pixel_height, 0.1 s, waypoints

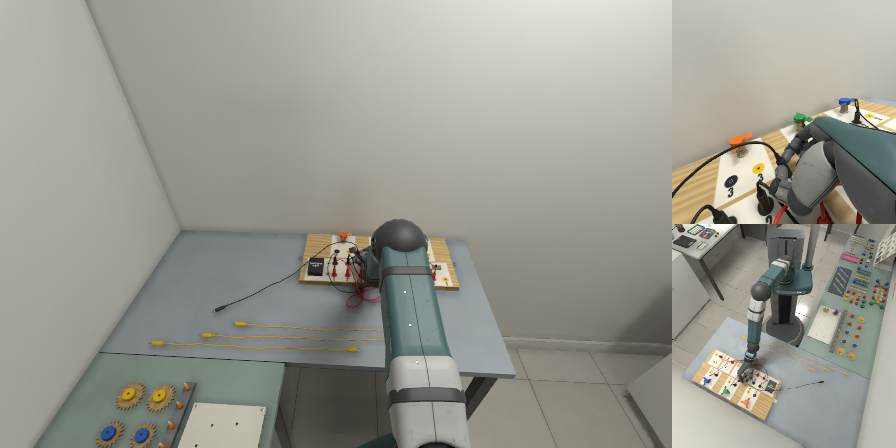R 80 815 814, -54 63 56, 72 0 69, 0, tips 18 35 106, 19 57 108, 6 44 63. Base. Camera 873, 0 63 77, 100 0 0

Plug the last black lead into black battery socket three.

R357256047496495490499t501510495i501491495m500500500 B500500500
